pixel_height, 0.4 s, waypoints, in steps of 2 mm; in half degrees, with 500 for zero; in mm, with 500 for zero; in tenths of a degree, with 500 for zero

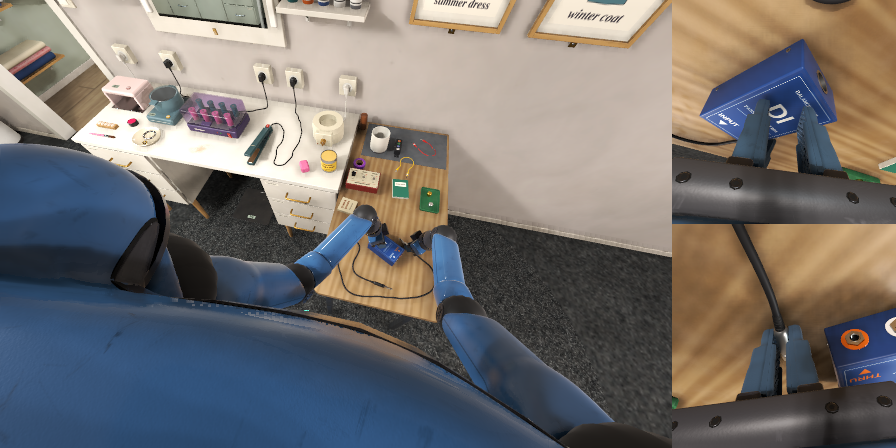R 303 919 408, -20 95 26, -79 0 -62, 11. L 179 875 412, 38 92 4, -10 0 99, 29. Base. Camera 1656, 0 87 49, 100 0 0

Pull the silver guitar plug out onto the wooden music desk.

R409246367500499500516 L379242382499500501501 B500500500
